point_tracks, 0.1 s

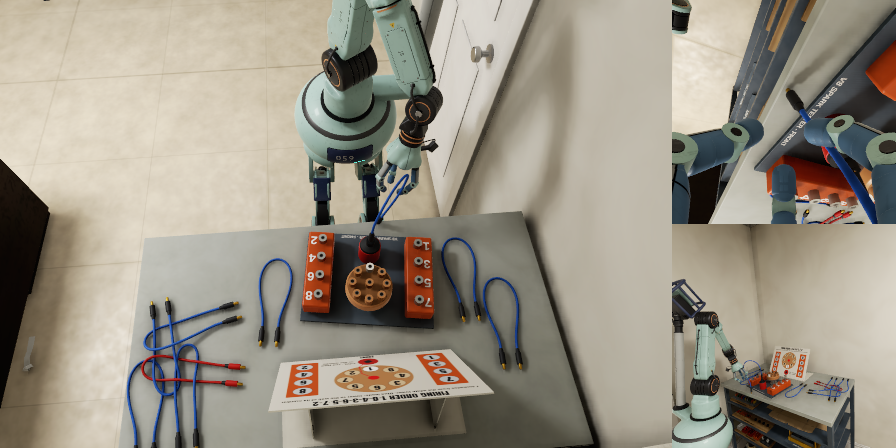R 148 -102 1293, -21 68 70, -1 72 -69, 33, tips 0 -25 147, 21 12 146, -21 12 146. Base. Camera 1213, 0 -49 -87
0: (405.2, 149.1, 1.209)
1: (390.2, 178.0, 1.312)
2: (391.6, 191.4, 1.275)
3: (0.000, -0.025, 0.147)
4: (0.021, 0.012, 0.146)
5: (-0.021, 0.012, 0.146)
base: (0.000, 0.000, 0.000)

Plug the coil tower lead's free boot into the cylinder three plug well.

0: (401.2, 156.5, 1.231)
1: (387.1, 186.8, 1.330)
2: (388.7, 199.0, 1.291)
3: (0.000, -0.024, 0.147)
4: (0.021, 0.013, 0.146)
